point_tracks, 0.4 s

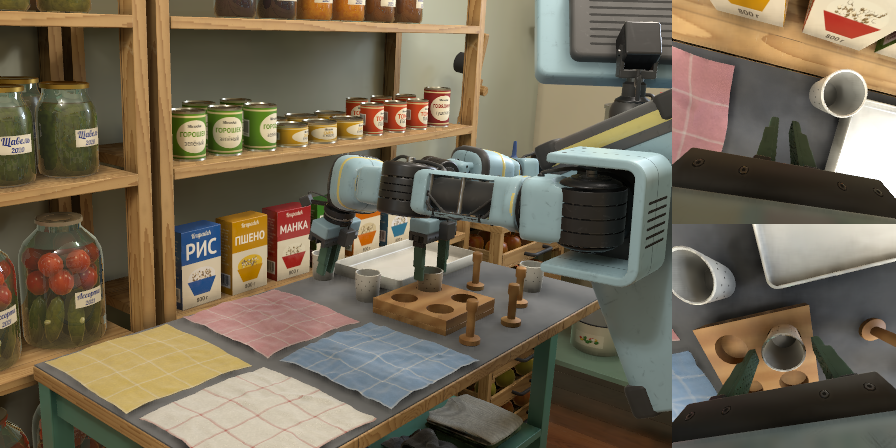R 201 99 1661, -3 97 24, 65 -16 74, 74. L -23 97 1728, -22 89 41, 66 -17 73, 16. Base. Camera 575, 3 -97 -25
0: (433.2, 214.8, 1.632)
1: (416.8, 274.2, 1.627)
2: (441.7, 265.1, 1.696)
10: (336.6, 218.8, 1.679)
11: (330.1, 265.1, 1.742)
12: (319.2, 268.6, 1.715)
base: (0.000, 0.000, 0.000)

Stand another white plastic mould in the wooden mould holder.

0: (445.9, 186.6, 1.628)
1: (429.6, 246.1, 1.623)
2: (453.9, 238.1, 1.692)
10: (339.3, 205.1, 1.668)
11: (336.9, 250.9, 1.741)
12: (317.2, 256.9, 1.694)
